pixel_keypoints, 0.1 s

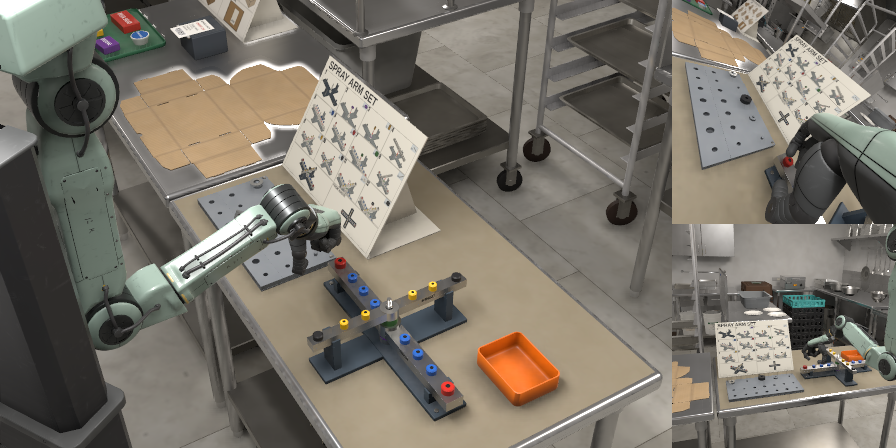R -48 67 1771, 3 75 66, 41 -61 68, 25, tips 22 26 129, 22 87 130, 8 52 89, -14 48 79. Base. Camera 1265, -4 -78 -62

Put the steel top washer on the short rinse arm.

R468459524464538523476514524t501500501i501500500m500500500r500500500 B500500500
